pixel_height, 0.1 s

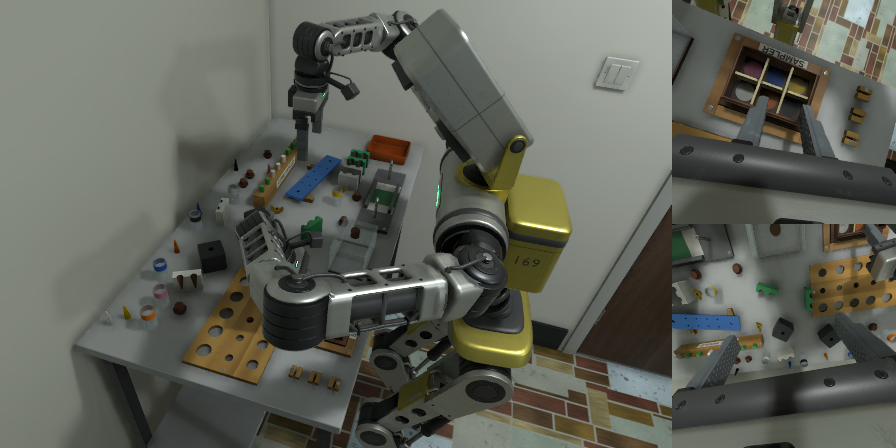R -22 519 897, 0 100 0, -22 0 -98, 110. L 6 760 657, 56 82 -8, -14 0 -99, 37. Base. Camera 833, 4 64 77, 100 -6 0

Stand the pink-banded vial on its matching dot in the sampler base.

R309140313 L296297085500472502500 B500500500
